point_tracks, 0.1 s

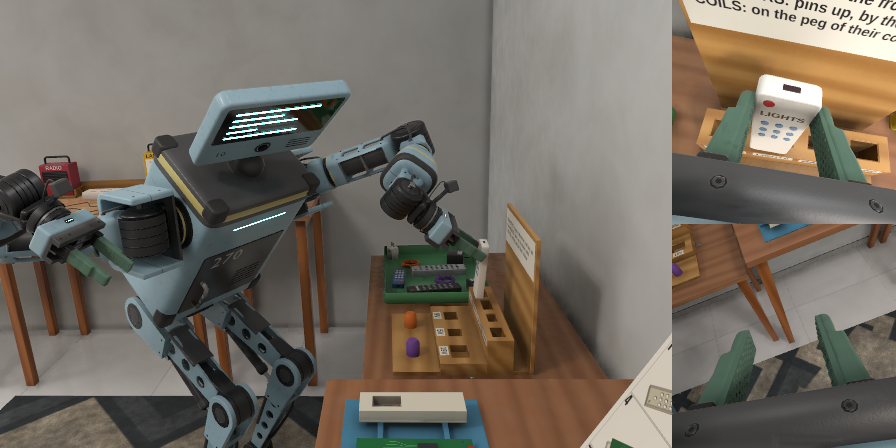R -365 76 933, 80 60 -5, -27 29 -92, 50. L 313 59 1251, 83 55 12, -10 34 -93, 46. Base. Camera 643, -5 -96 -29
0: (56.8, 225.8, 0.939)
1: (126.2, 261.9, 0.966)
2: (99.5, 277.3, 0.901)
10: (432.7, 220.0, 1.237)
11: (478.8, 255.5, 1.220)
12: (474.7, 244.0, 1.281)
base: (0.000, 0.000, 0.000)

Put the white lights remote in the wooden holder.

0: (56.7, 225.9, 0.939)
1: (126.1, 262.0, 0.965)
2: (99.3, 277.4, 0.901)
10: (434.3, 226.0, 1.239)
11: (482.5, 257.3, 1.223)
12: (478.5, 248.9, 1.275)
